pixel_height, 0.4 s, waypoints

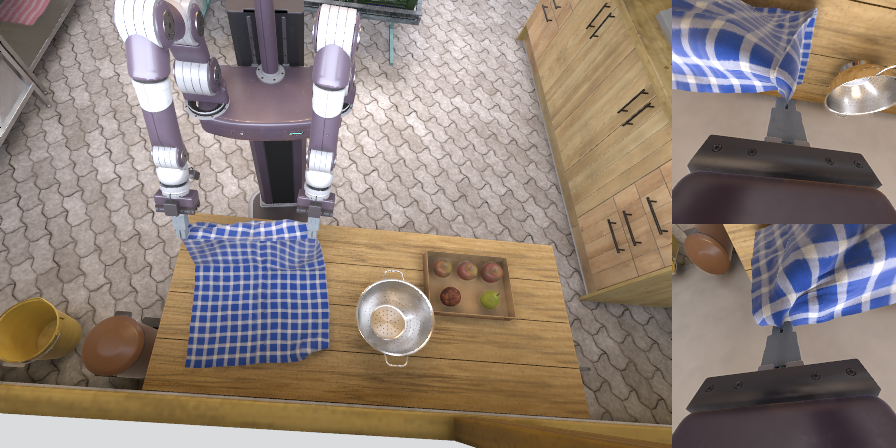R -337 903 389, -3 85 -52, 100 0 -5, 2. L 13 900 400, -6 86 -50, 99 1 -11, 2. Camera 1208, 8 90 43, 100 -9 0

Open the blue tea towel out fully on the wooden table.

R198216185544503497499 L310216188544503494498
